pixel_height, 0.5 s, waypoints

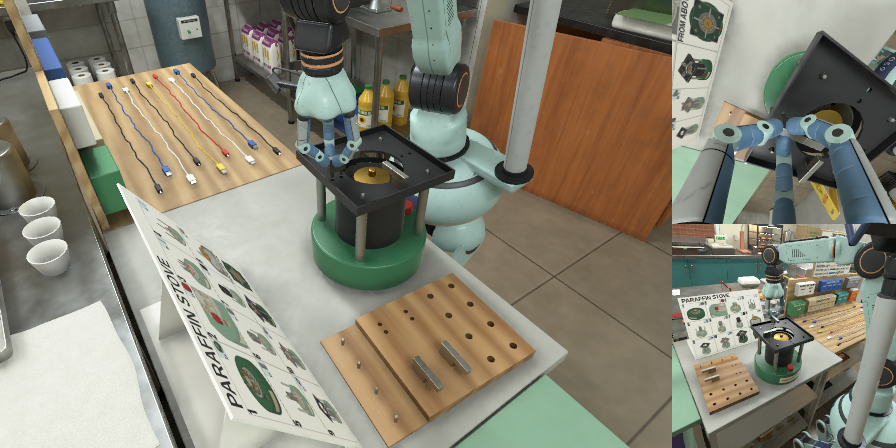R -9 371 613, 6 100 5, 85 -8 52, 6, tips 0 -10 144, 10 6 144, -10 6 144. Base. Camera 627, 0 64 77, 100 0 0

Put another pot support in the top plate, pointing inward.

R330161247500497500494t500504498i481496490m519495489
